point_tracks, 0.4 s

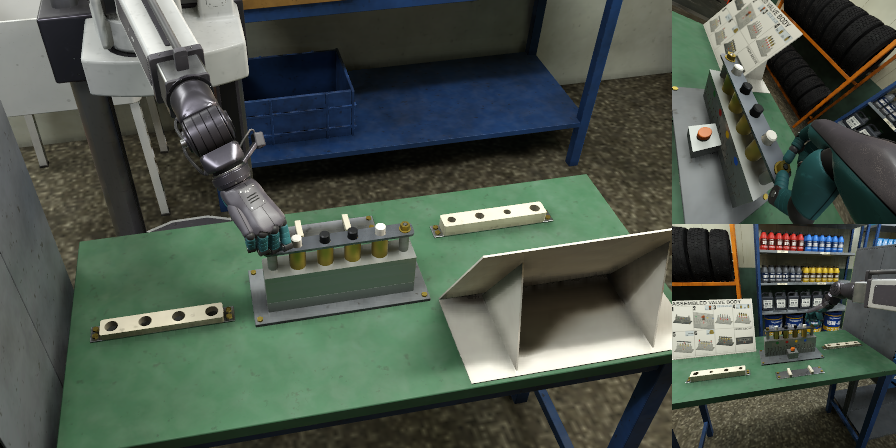R -116 44 1238, 1 74 67, 70 48 -54, 0, tips 18 35 103, 19 60 104, 7 34 82, -8 30 75, -17 31 66. Base. Camera 1014, -1 -74 -68
0: (262.7, 195.4, 1.157)
1: (264.7, 245.3, 1.243)
2: (272.1, 251.0, 1.233)
3: (0.018, 0.035, 0.103)
4: (0.019, 0.060, 0.104)
5: (0.007, 0.034, 0.082)
6: (-0.008, 0.030, 0.075)
7: (-0.017, 0.031, 0.066)
base: (0.000, 0.000, 0.000)

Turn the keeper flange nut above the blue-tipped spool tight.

0: (262.4, 193.8, 1.159)
1: (269.4, 242.9, 1.247)
2: (267.5, 250.8, 1.232)
3: (0.019, 0.043, 0.099)
4: (0.021, 0.050, 0.099)
5: (0.007, 0.032, 0.075)
6: (-0.008, 0.029, 0.068)
7: (-0.016, 0.030, 0.061)
